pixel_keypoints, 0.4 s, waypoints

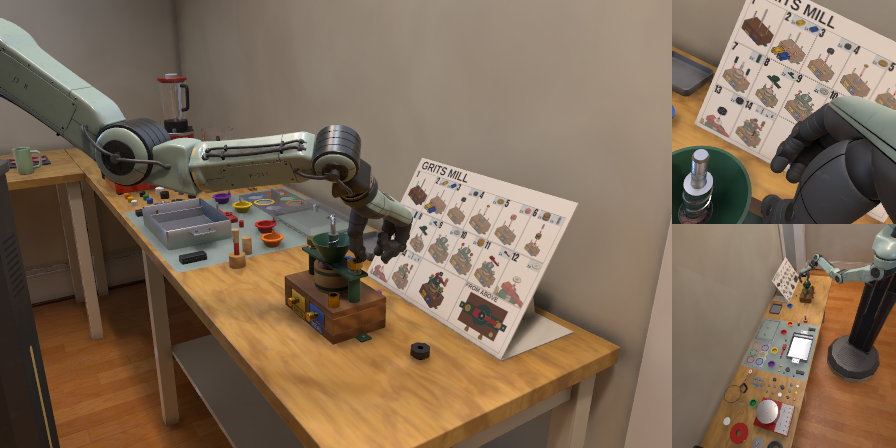R 66 56 1053, -13 85 51, 84 -18 51, 26, tips 23 39 147, 31 83 150, 8 84 150, -13 49 80. Base. Camera 1327, 0 -94 -33

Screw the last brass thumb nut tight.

R550464487527553485550543490t491491502i500500500m500500500r500500500 B500500500
